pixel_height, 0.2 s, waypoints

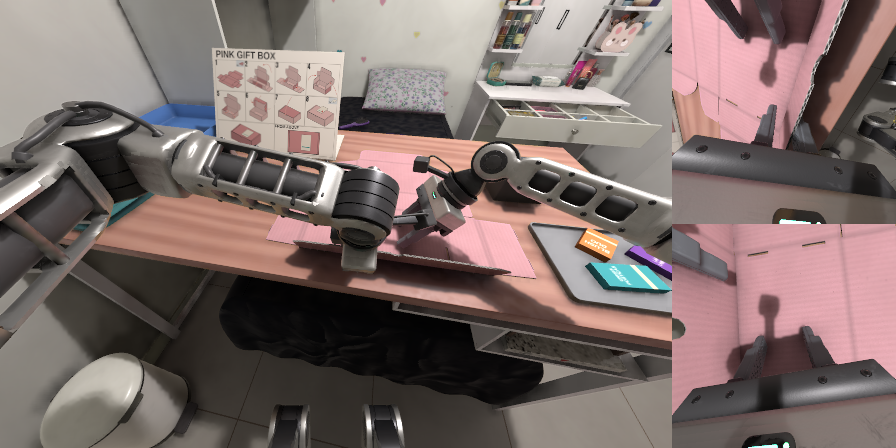R 146 364 332, -54 84 4, 7 0 100, 51. L 45 340 268, 7 89 44, -12 45 -89, 22. Base. Head 0 46. Camera 383, 0 72 70, 100 0 0

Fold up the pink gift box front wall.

R401231017500500500501 L358248030499501500500 B500500500
